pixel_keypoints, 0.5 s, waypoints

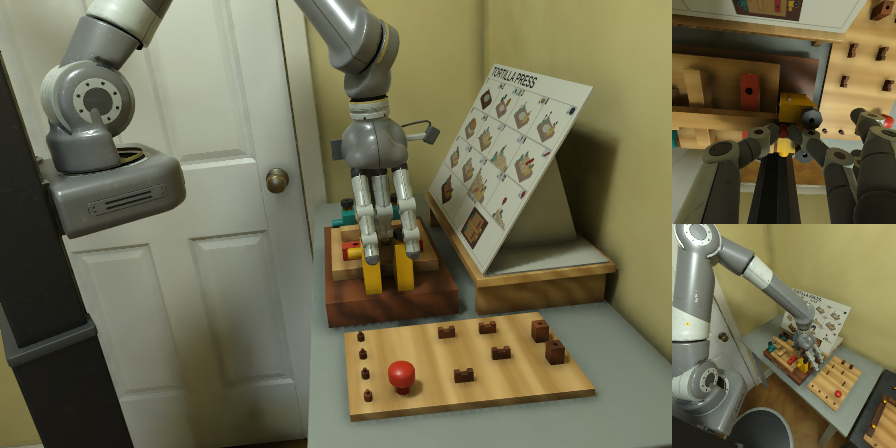R 75 5 838, 13 93 34, 6 33 -94, 7, tips 0 -17 175, 30 95 176, 0 13 178, -30 108 170. Base. Camera 461, -11 -93 -36

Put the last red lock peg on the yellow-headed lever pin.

R536381487543486493546496483t500495500i500500500m500505500r500500500 B500500500
